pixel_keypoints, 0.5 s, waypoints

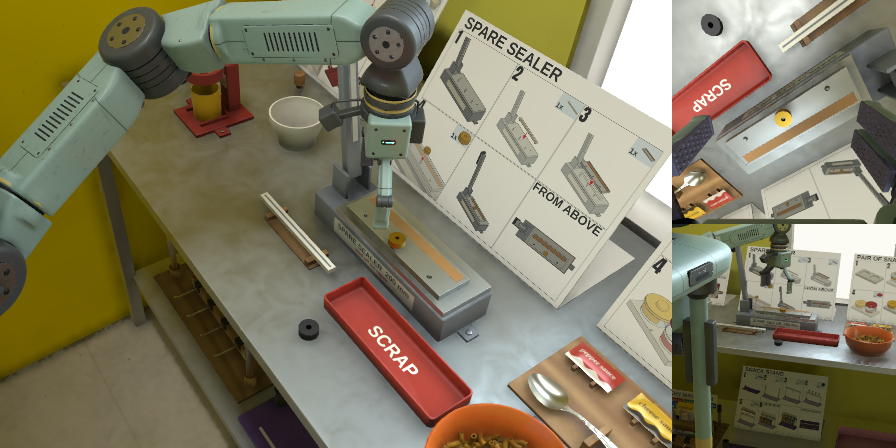R 57 -41 957, -5 72 69, -1 -69 73, 120. Camera 1574, 5 -72 -69

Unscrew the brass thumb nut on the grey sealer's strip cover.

R559367515552508531548436499
